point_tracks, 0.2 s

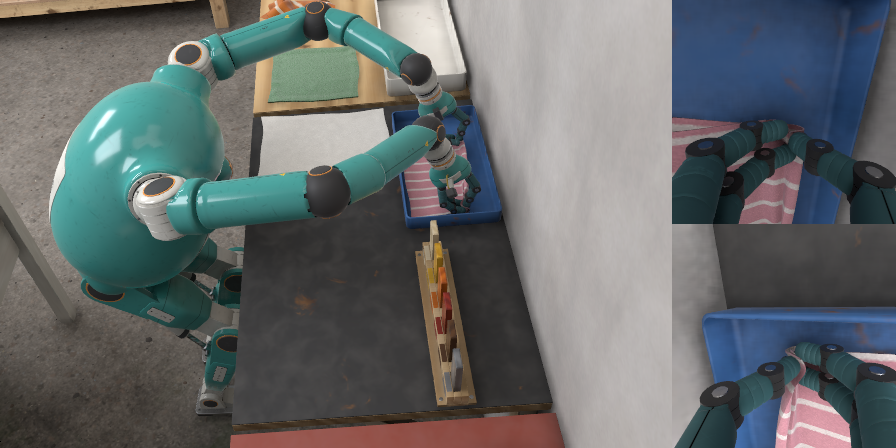R 300 -49 1600, 48 59 65, -88 34 33, 0, tips 0 4 142, 12 17 145, -12 17 145. L 294 -213 1749, 48 59 65, 88 -35 -32, 0, tips 0 13 143, 12 -5 143, -12 3 145. Base. Camera 1201, -8 -67 -74
0: (447.1, 167.6, 1.522)
1: (470.9, 199.9, 1.597)
2: (462.6, 203.0, 1.603)
3: (0.000, 0.004, 0.142)
4: (0.012, 0.017, 0.145)
5: (-0.012, 0.017, 0.145)
10: (434.4, 103.6, 1.671)
11: (456.8, 135.9, 1.746)
12: (449.3, 139.1, 1.752)
13: (0.000, 0.013, 0.143)
14: (0.012, -0.005, 0.143)
15: (-0.012, 0.003, 0.145)
base: (0.000, 0.000, 0.000)

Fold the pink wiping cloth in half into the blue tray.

0: (450.0, 167.5, 1.521)
1: (473.7, 199.9, 1.596)
2: (465.5, 203.0, 1.603)
3: (0.000, 0.003, 0.141)
4: (0.012, 0.012, 0.144)
5: (-0.012, 0.011, 0.144)
10: (437.1, 103.5, 1.671)
11: (459.4, 135.9, 1.745)
12: (451.9, 139.0, 1.752)
13: (0.000, 0.009, 0.141)
14: (0.012, -0.008, 0.144)
15: (-0.012, 0.003, 0.143)
